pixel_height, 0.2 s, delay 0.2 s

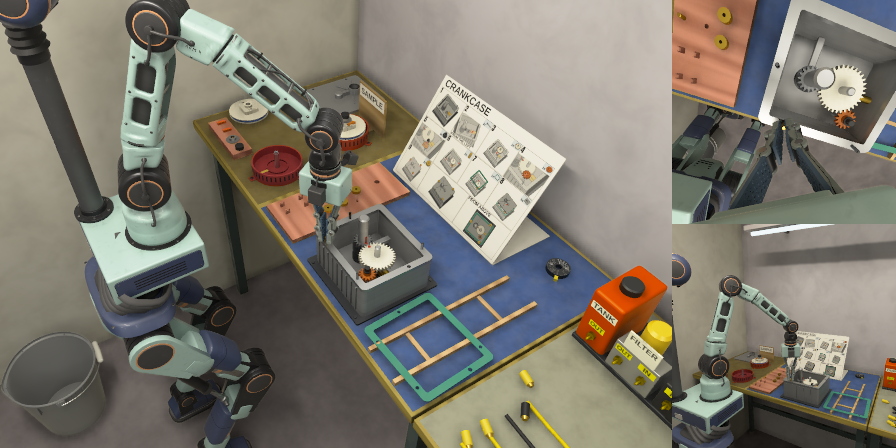R -21 935 932, 0 100 0, 90 0 -43, 6. Base. Camera 1061, 0 70 72, 100 0 0

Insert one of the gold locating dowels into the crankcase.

R326236114500500500494
